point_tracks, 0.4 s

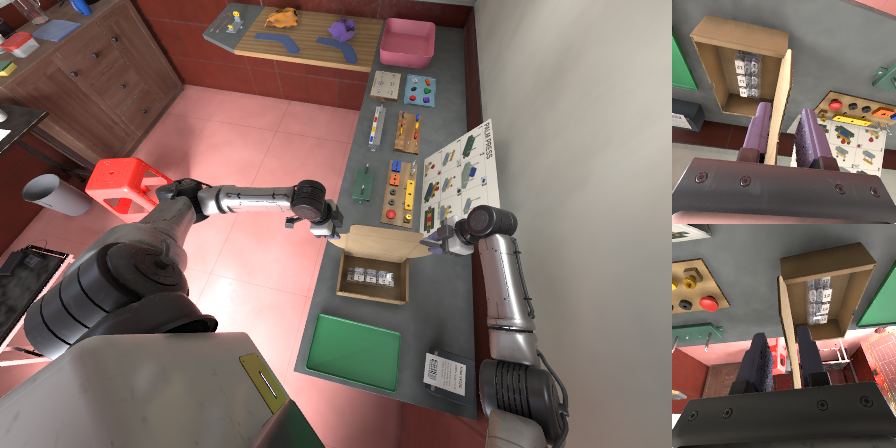R 294 59 660, -34 36 87, -14 90 -42, 28. L -5 19 678, 34 44 83, 14 -90 42, 28. Base. Camera 1629, 0 -43 -90
0: (469.8, 229.5, 0.556)
1: (434.3, 235.4, 0.670)
2: (435.1, 250.7, 0.650)
10: (317.4, 210.0, 0.578)
11: (334.5, 222.2, 0.688)
12: (332.1, 236.7, 0.668)
base: (0.000, 0.000, 0.000)

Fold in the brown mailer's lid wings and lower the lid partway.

0: (462.3, 231.6, 0.574)
1: (429.2, 237.4, 0.688)
2: (429.9, 252.3, 0.668)
10: (320.3, 213.9, 0.595)
11: (336.5, 225.3, 0.705)
12: (334.3, 239.5, 0.685)
